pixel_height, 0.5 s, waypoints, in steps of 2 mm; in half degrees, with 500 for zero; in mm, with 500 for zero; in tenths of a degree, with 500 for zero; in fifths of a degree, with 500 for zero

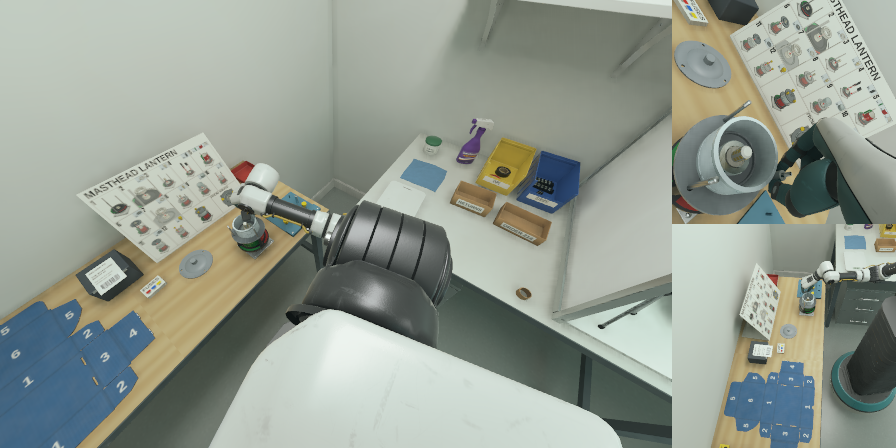R -301 613 501, 1 98 20, -97 -3 23, 1, tips 16 35 124, 16 58 125, 7 45 63, -10 43 56, -22 41 51. Base. Head -69 54. Camera 1553, 0 81 59, 100 0 0

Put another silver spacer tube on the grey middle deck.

R250210471501500501511t499493500i499508500m500500505r500499504l500499504 B500500500 E500500
